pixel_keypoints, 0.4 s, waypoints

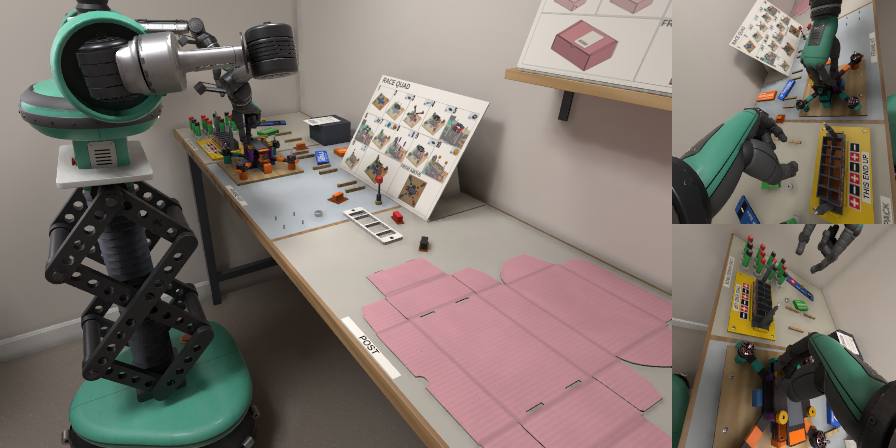R -278 -259 1351, 2 88 47, -2 -47 88, 3, tips 13 38 123, 24 56 125, 5 56 125, -10 41 57, -21 40 52. L -358 -438 1490, 1 88 47, -92 -17 35, 21, tips 15 -22 125, 16 -72 125, 6 -44 75, -10 -40 66, -21 -39 60. Base. Camera 494, -1 -88 -47

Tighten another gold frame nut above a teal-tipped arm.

R403311499407373494409368505t498491500i500510500m500508500r500499502l500499501 L388247500389303499397305501t500500500i500501500m499500501r500500500l500500500 B500500500
